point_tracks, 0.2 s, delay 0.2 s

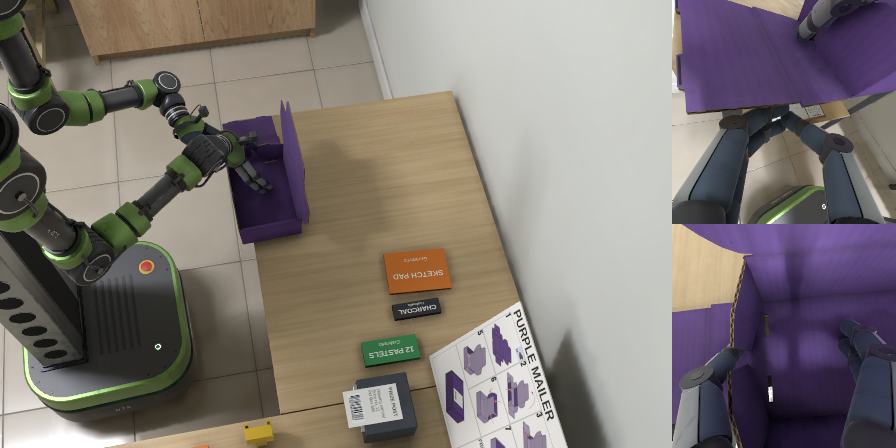R -190 -148 1932, 57 29 77, 22 85 -48, 101, tips 0 -49 148, 12 68 146, -12 69 146. L -287 -185 2015, 80 53 28, -21 68 -70, 0, tips 0 5 144, 12 -3 146, -12 -4 146. Base. Camera 2434, 2 -48 -88
0: (228.0, 147.1, 1.839)
1: (256.0, 145.6, 1.961)
2: (264.2, 184.3, 1.903)
3: (0.000, -0.049, 0.148)
4: (0.012, 0.068, 0.146)
5: (-0.012, 0.069, 0.146)
10: (187.2, 127.3, 1.981)
11: (224.9, 155.4, 2.008)
12: (227.2, 150.7, 2.022)
13: (0.000, 0.005, 0.144)
14: (0.012, -0.003, 0.146)
15: (-0.012, -0.004, 0.146)
base: (0.000, 0.000, 0.000)

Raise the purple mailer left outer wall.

0: (228.2, 149.2, 1.842)
1: (257.4, 154.4, 1.952)
2: (262.4, 178.1, 1.918)
3: (0.000, 0.001, 0.135)
5: (-0.012, 0.067, 0.147)
10: (187.3, 127.3, 1.981)
11: (225.0, 155.5, 2.008)
12: (227.3, 150.8, 2.022)
13: (0.000, 0.004, 0.144)
15: (-0.012, -0.003, 0.145)
